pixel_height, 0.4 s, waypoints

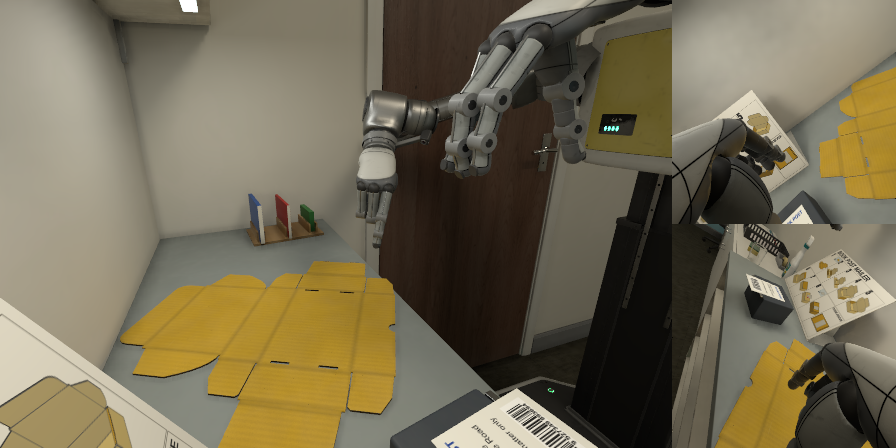R 77 213 589, -3 100 -1, -23 -1 -97, 74, tips 9 -10 133, 17 112 134, 6 47 80, -11 43 71. L 160 41 306, 0 100 0, 95 0 32, 104, tips 9 10 133, 25 -112 135, 7 -113 135, -11 -113 131. Base. Camera 343, -1 32 95, 100 2 0

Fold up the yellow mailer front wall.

R379228130500500500499t500500500m500500500r500500500 L515152302500500500492i496500500m499530495r499519501 B500500500
